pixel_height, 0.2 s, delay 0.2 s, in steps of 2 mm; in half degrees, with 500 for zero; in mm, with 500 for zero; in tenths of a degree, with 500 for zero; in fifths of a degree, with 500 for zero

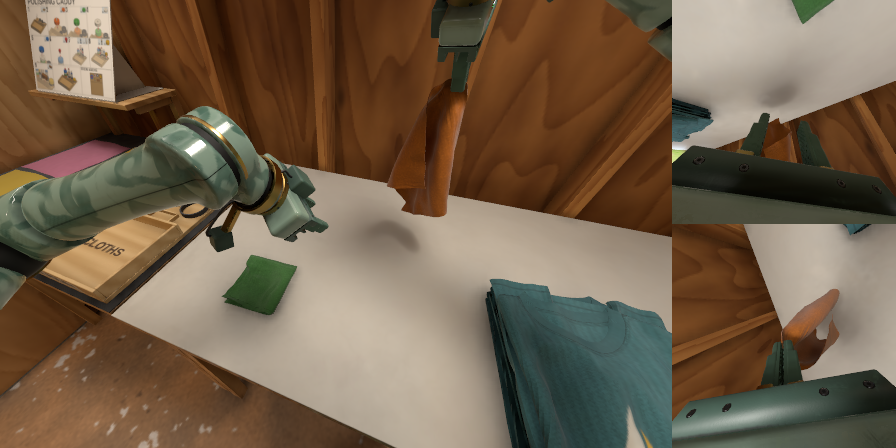R 202 93 445, 31 87 39, -41 49 -77, 3. L -38 267 310, 40 76 51, -47 -31 83, 40. Base. Head 0 43. Camera 1307, 0 68 73, 100 0 0

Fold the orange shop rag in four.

R448078608500510500497 L331208524510480482497 B500500500
